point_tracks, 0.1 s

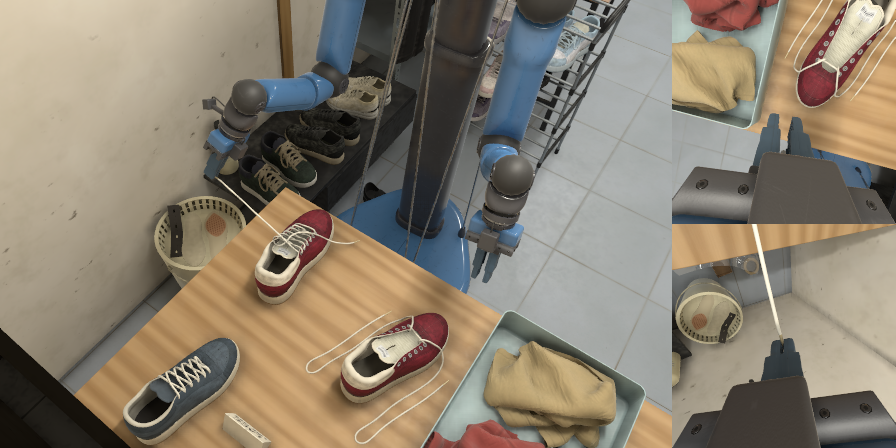R -292 -125 1373, -48 66 58, -44 39 -81, 2. L 297 99 1182, -12 85 52, -84 -36 40, 13. Base. Camera 2039, 2 -59 -81
0: (230.1, 132.1, 1.303)
1: (213.8, 168.6, 1.381)
2: (208.1, 171.5, 1.364)
10: (496.6, 221.7, 1.120)
11: (473.6, 268.5, 1.189)
12: (489.0, 274.9, 1.176)
base: (0.000, 0.000, 0.000)

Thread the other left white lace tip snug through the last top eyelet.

0: (238.2, 132.0, 1.308)
1: (224.8, 170.1, 1.387)
2: (218.5, 171.9, 1.372)
10: (496.5, 221.6, 1.120)
11: (473.4, 268.4, 1.189)
12: (488.9, 274.8, 1.176)
